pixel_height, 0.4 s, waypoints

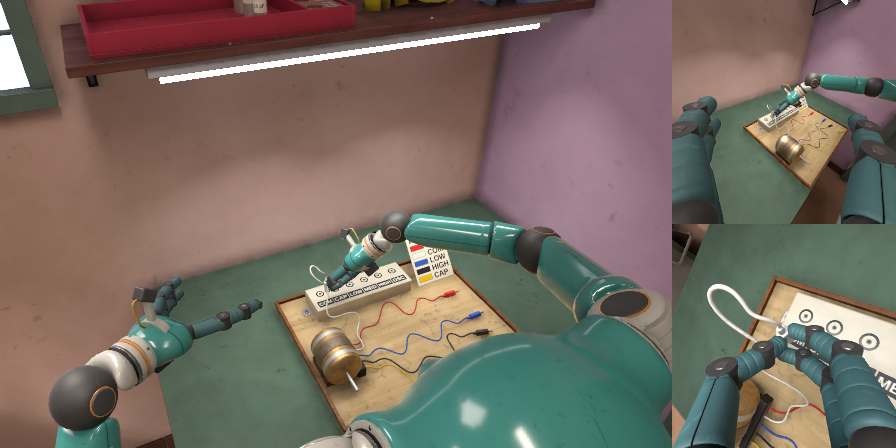R -14 833 948, -62 78 8, 53 34 78, 0, tips 0 -5 143, 12 11 148, -12 -1 142. L -193 539 581, 43 16 89, 90 -14 -41, 126, tips 0 75 145, 12 -74 147, -12 -74 147. Base. Camera 951, 0 57 82, 100 0 0

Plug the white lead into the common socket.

R326285109502512509500t500521487i500477488m500489494 L211297412 B500500500
